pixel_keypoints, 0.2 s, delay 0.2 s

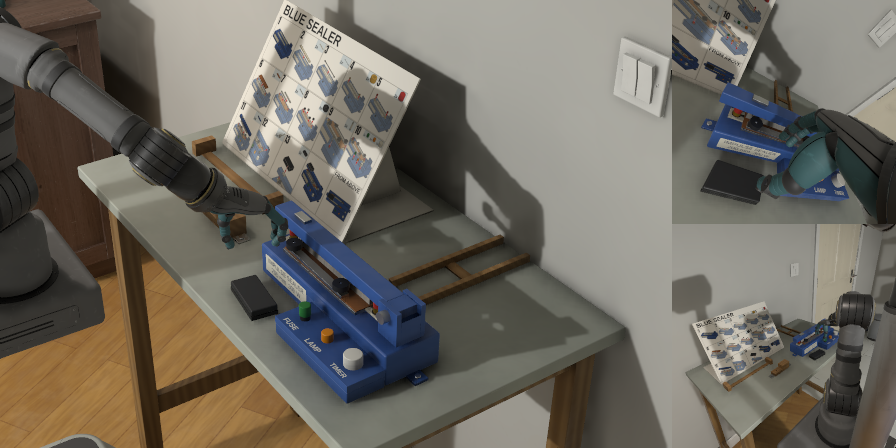R -124 22 1626, 7 73 68, 99 -15 6, 54, tips 13 6 104, 18 72 106, 3 73 105. Base. Camera 1018, 0 -84 -54

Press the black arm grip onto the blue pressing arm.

R408469536392576521439555532t500500500i500500500m500500500 B500500500
